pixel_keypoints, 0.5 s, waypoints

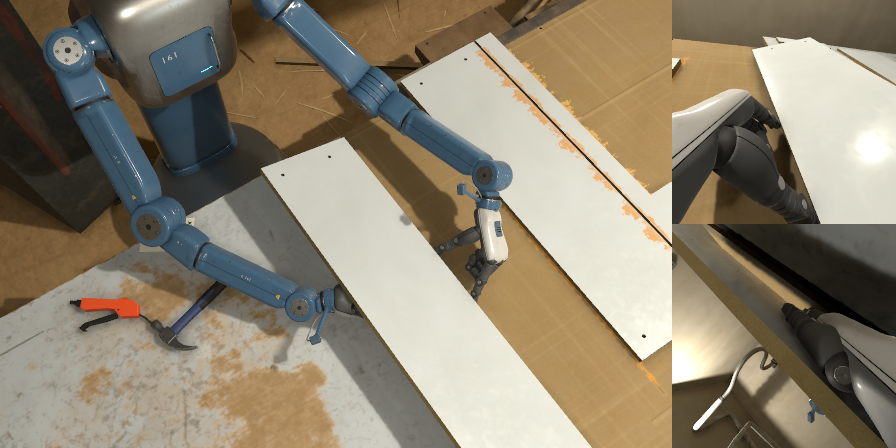R 167 156 1698, 63 -44 -64, 78 33 54, 43, tips 79 148 105, 38 205 135, 7 220 143, -25 208 136, -57 175 120. L 316 135 1847, -56 67 49, -55 -74 39, 101, tips 23 18 174, 22 -145 177, 9 -62 106, -14 -57 94, -30 -55 85. Camera 1768, -5 -46 -89

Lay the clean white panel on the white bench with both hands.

R541612490561579487579586483t501499501i499497505m498491510r499490511l500490509 L646532499601552494627603495t506494502i506496499m500500500r500500500l500500500
